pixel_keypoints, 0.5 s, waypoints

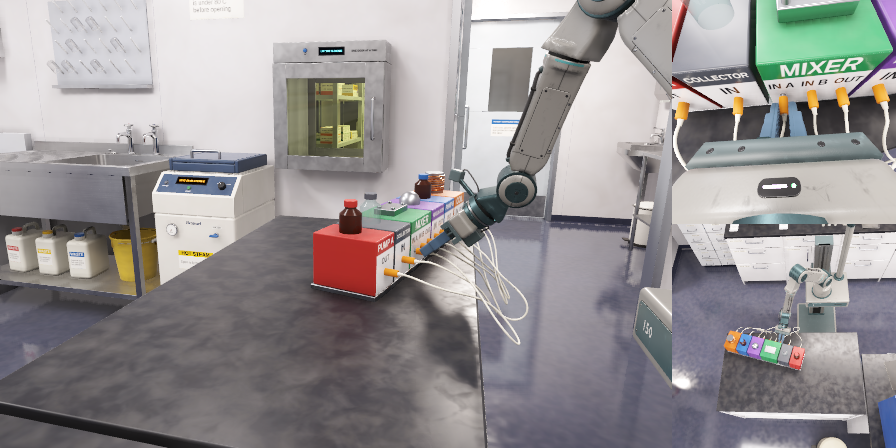R 197 53 1019, -65 56 52, 49 -21 84, 12. Base. Camera 1203, 1 -97 -24

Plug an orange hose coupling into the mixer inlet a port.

R624487510578533515582530505 B500500500
